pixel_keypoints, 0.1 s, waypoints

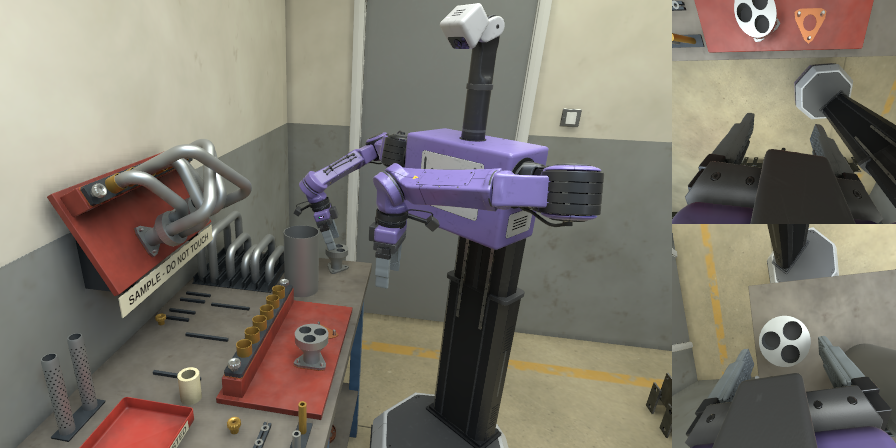R -10 57 1554, 32 90 31, -10 36 -93, 94. L 119 113 1022, -2 93 36, 38 -33 86, 81. Base. Camera 1523, 2 -93 -36

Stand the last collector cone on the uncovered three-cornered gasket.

R487485504500522507496543501 L554499500557558500544586500 B500500500
